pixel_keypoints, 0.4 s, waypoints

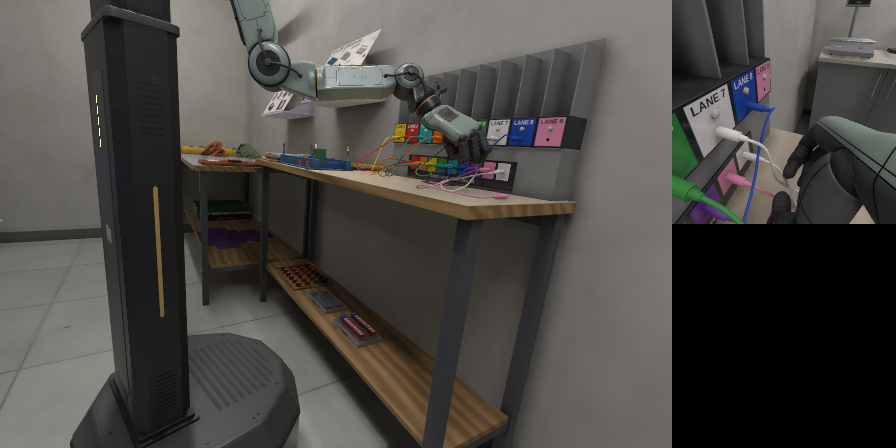R 343 -156 840, 38 79 48, 48 27 -83, 9, tips 22 36 129, 23 76 131, 8 52 90, -13 48 79. Base. Camera 934, 7 -97 -23

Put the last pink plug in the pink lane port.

R609335438617406431624407436t500500500i500500500m500500499r500500499 B500500500
